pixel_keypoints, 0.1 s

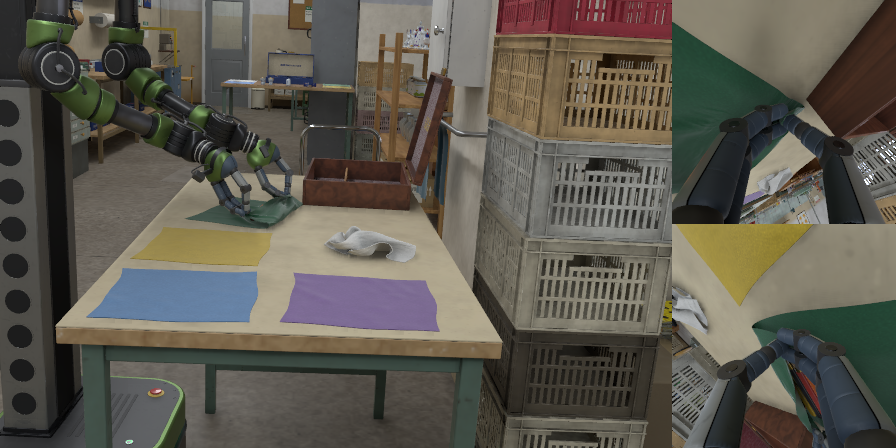R -219 -37 1726, 49 87 5, -72 37 59, 0, tips 0 -4 145, 12 1 147, -12 2 147. L -139 -84 1943, 49 87 3, 83 -48 28, 0, tips 0 7 146, 12 -4 147, -12 -3 148. Base. Camera 1286, 5 -97 -25

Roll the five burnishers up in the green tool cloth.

R382411500410474500405479500t500515492i500489495m500487494 L425394501450449501444454501t500484491i500515493m500514493 B500500500
